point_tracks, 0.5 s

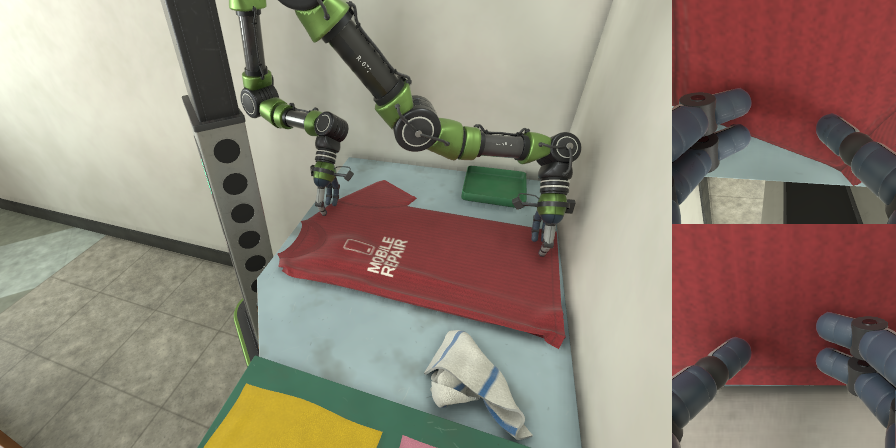R 524 50 959, 12 80 59, 28 -59 75, 38, tips 0 -28 146, 12 27 147, -12 26 147. L -26 -55 1153, 6 80 60, -37 58 -73, 38, tips 0 28 145, 12 -27 147, -12 -27 146. Base. Camera 676, -6 -80 -60
0: (550.9, 203.4, 0.889)
1: (542.0, 249.9, 0.937)
2: (539.1, 235.6, 0.981)
3: (0.000, -0.028, 0.146)
4: (0.012, 0.027, 0.147)
5: (-0.012, 0.026, 0.147)
10: (323.6, 170.4, 1.081)
11: (322.9, 210.2, 1.132)
12: (330.2, 200.0, 1.174)
13: (0.000, 0.028, 0.145)
14: (0.012, -0.027, 0.147)
15: (-0.012, -0.027, 0.146)
base: (0.000, 0.000, 0.000)

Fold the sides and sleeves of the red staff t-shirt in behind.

0: (549.8, 207.7, 0.895)
1: (540.8, 253.5, 0.945)
2: (538.0, 239.1, 0.988)
3: (0.000, -0.029, 0.146)
5: (-0.012, 0.027, 0.147)
10: (324.0, 174.2, 1.089)
11: (323.3, 213.5, 1.140)
12: (330.6, 203.2, 1.182)
13: (0.000, 0.028, 0.146)
15: (-0.012, -0.027, 0.147)
